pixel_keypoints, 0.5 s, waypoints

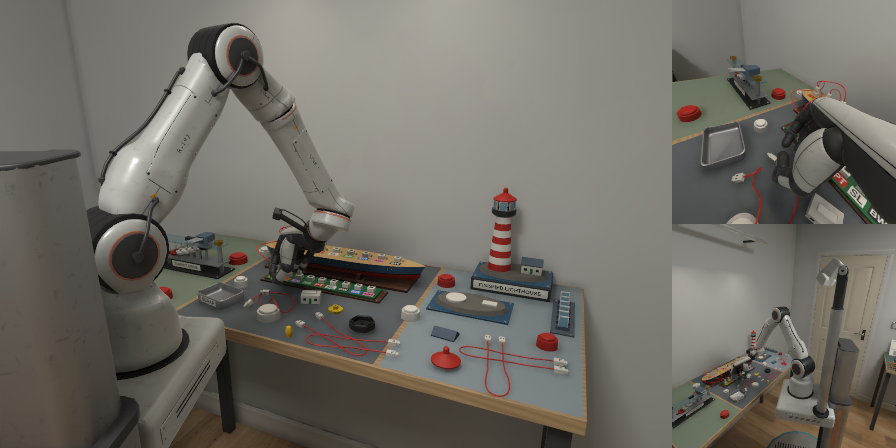R -166 146 1230, -45 86 22, -19 -34 92, 0, tips 25 51 153, 26 82 156, 9 61 105, -14 57 93, -30 55 84. Base. Camera 534, -2 -96 -29

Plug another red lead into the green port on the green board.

R458543496433598500435590507t500498501i500503501m500500501r500500501l500500501 B500500500
